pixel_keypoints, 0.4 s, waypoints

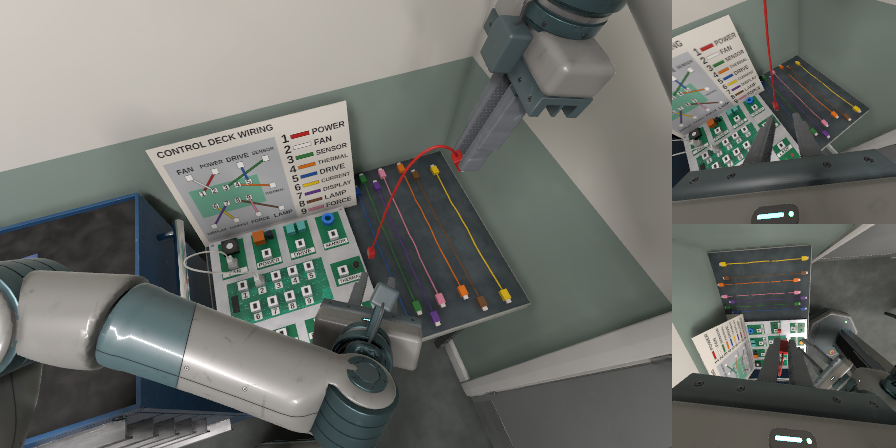R 165 -87 428, -12 50 86, 9 87 -49, 15. L 67 99 569, 20 -27 94, 97 17 -16, 34. Base. Camera 805, -5 -49 -87

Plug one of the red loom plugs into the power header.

R696289446626399456626419473 L532647500556593499524583500 B500500500
